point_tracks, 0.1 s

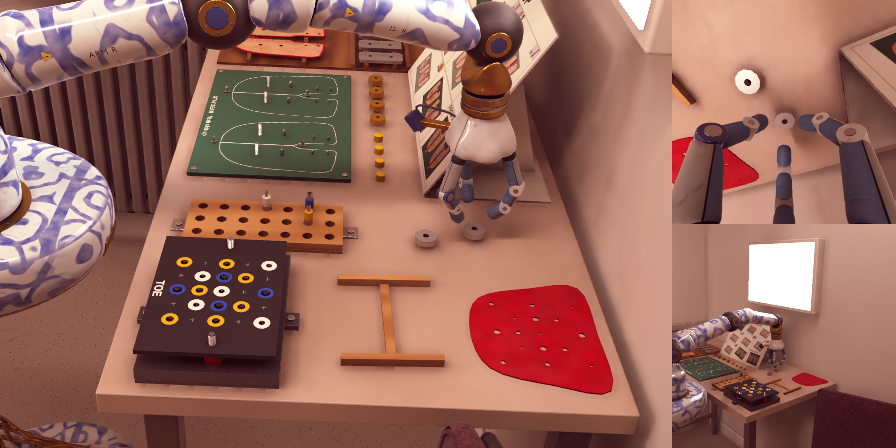R 189 -26 1167, 1 81 59, 79 -37 49, 41, tips 0 -29 146, 25 14 146, -25 14 146. Base. Camera 702, 4 -81 -58
0: (480.9, 127.9, 1.096)
1: (456.9, 212.4, 1.152)
2: (488.4, 196.3, 1.182)
3: (0.000, -0.029, 0.146)
4: (0.025, 0.014, 0.146)
5: (-0.025, 0.014, 0.146)
base: (0.000, 0.000, 0.000)

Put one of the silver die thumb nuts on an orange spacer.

0: (481.4, 134.3, 1.101)
1: (457.2, 218.3, 1.157)
2: (489.2, 201.8, 1.188)
5: (-0.025, 0.015, 0.146)
